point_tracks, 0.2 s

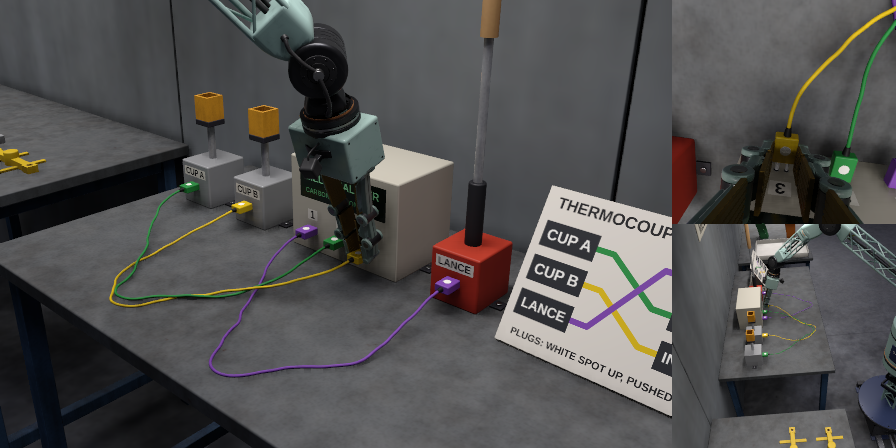R 42 35 1232, 20 79 58, -74 -27 62, 25. Base. Camera 585, 0 -92 -39
0: (346.0, 185.4, 1.162)
1: (369.7, 247.4, 1.218)
2: (349.8, 239.9, 1.245)
base: (0.000, 0.000, 0.000)

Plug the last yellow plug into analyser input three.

0: (344.6, 185.9, 1.160)
1: (363.0, 245.7, 1.223)
2: (354.0, 242.4, 1.236)
